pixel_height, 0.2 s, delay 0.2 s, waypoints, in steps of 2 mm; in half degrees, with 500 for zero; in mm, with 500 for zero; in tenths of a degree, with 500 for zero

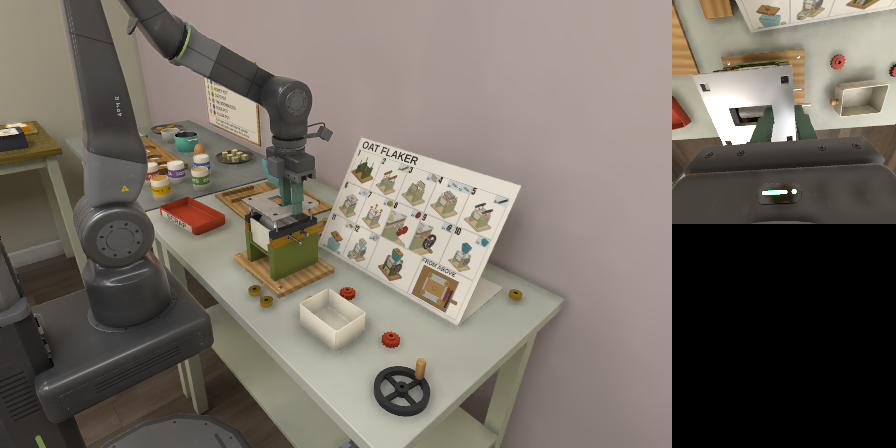R -86 391 820, 1 100 0, 66 0 -75, 30. Base. Camera 1431, 1 47 88, 100 -2 0

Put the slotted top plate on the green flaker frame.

R291205520500500500471 B500500500
